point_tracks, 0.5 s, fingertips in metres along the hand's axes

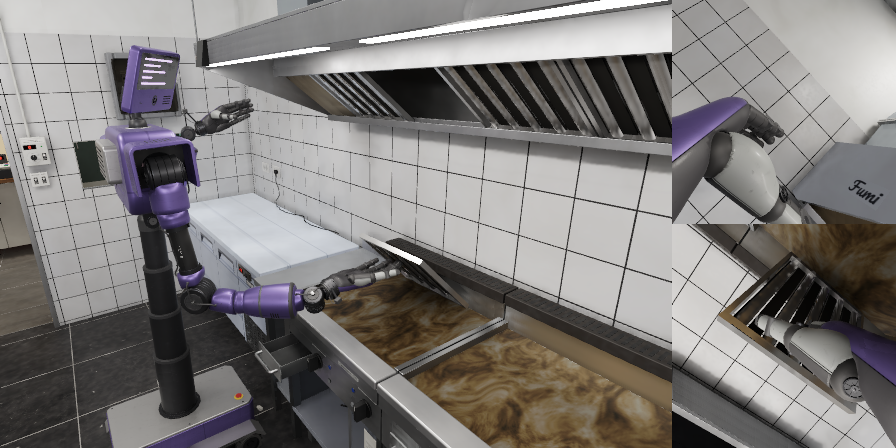R 164 91 1738, 43 -90 1, 72 35 60, 77, tips 133 148 148, 43 238 182, 8 264 182, -30 250 174, -69 213 152. L -545 -656 2417, 93 -8 -36, -24 62 -75, 168, tips 26 18 216, 37 -182 218, 7 -183 219, -22 -184 213, -49 -181 180. Camera 1845, -3 -95 -32
0: (362.3, 271.2, 1.737)
1: (366.8, 241.2, 1.709)
2: (382.4, 248.6, 1.767)
3 thumb: (0.133, 0.148, 0.148)
4 index: (0.043, 0.238, 0.182)
5 middle: (0.008, 0.264, 0.182)
6 ring: (-0.030, 0.250, 0.174)
7 little: (-0.069, 0.213, 0.152)
10: (222.6, 112.3, 2.460)
11: (233.2, 115.7, 2.347)
12: (246.5, 102.2, 2.488)
13 thumb: (0.026, 0.018, 0.216)
14 index: (0.037, -0.182, 0.218)
15 middle: (0.007, -0.183, 0.219)
16 ring: (-0.022, -0.184, 0.213)
17 little: (-0.049, -0.181, 0.180)

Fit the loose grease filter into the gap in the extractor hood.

0: (362.9, 270.4, 1.738)
1: (358.6, 237.1, 1.679)
2: (389.6, 250.0, 1.792)
3 thumb: (0.029, -0.043, 0.203)
4 index: (0.037, 0.207, 0.201)
5 middle: (0.007, 0.203, 0.203)
6 ring: (-0.022, 0.208, 0.196)
7 little: (-0.049, 0.204, 0.162)
10: (222.6, 112.4, 2.461)
11: (233.2, 115.7, 2.347)
12: (246.5, 102.2, 2.488)
